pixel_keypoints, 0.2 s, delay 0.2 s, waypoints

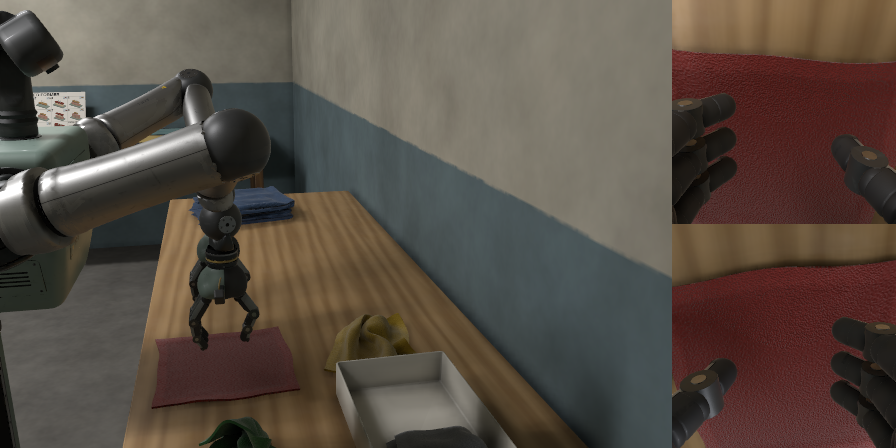R -217 216 1214, -2 96 28, -98 3 -18, 60, tips 0 -40 145, 23 38 146, 0 38 146, -23 38 146. L -260 160 1397, -3 96 28, 98 -3 19, 61, tips 0 40 145, 23 -38 146, 0 -38 146, -23 -38 146. Base. Camera 674, 0 -96 -29

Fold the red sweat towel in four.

R387614512409696511370700512t500500500i500500500m500500500r500500500 L383561511402634510369637511t500500500i500500500m500501500r500501500 B500500500
